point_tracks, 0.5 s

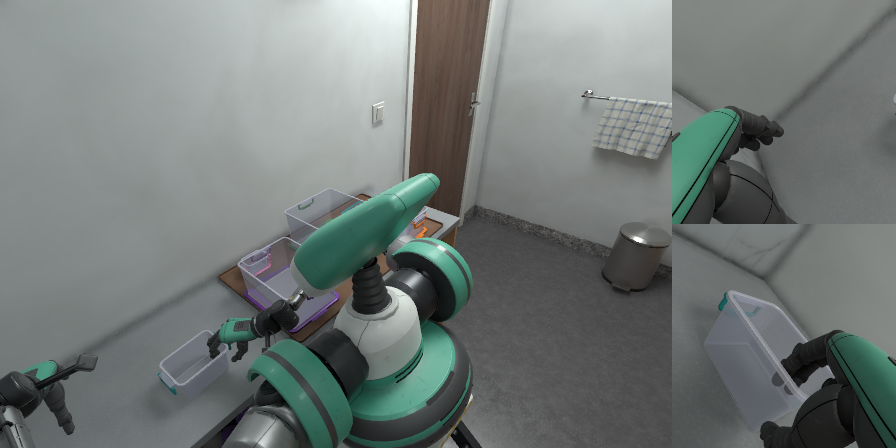R -299 357 988, -37 77 52, -93 -31 -20, 33, tips 15 22 124, 24 71 125, 7 71 125, -10 40 65, -22 40 58. L -515 335 693, -2 78 63, 59 52 -62, 96, tips 15 12 123, 21 -106 124, 4 -106 125, -13 -107 122, -28 -104 102. Base. Camera 866, -6 -84 -54
0: (234.6, 327.2, 0.927)
1: (234.3, 357.2, 0.994)
2: (214.7, 352.7, 0.983)
3: (0.015, 0.022, 0.124)
4: (0.024, 0.071, 0.125)
5: (0.007, 0.071, 0.125)
6: (-0.010, 0.040, 0.065)
7: (-0.022, 0.040, 0.058)
10: (31.7, 366.3, 0.617)
11: (67.5, 426.1, 0.657)
12: (59.5, 376.0, 0.729)
13: (0.015, 0.012, 0.123)
14: (0.021, -0.106, 0.124)
15: (0.004, -0.106, 0.125)
16: (-0.013, -0.107, 0.122)
17: (-0.028, -0.104, 0.102)
base: (0.000, 0.000, 0.000)

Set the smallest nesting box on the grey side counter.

0: (230.6, 314.1, 0.902)
1: (230.6, 345.8, 0.969)
2: (210.5, 341.0, 0.958)
3: (0.015, 0.023, 0.124)
6: (-0.010, 0.040, 0.066)
7: (-0.021, 0.039, 0.060)
10: (31.8, 366.3, 0.617)
11: (67.6, 426.1, 0.657)
12: (59.6, 376.0, 0.729)
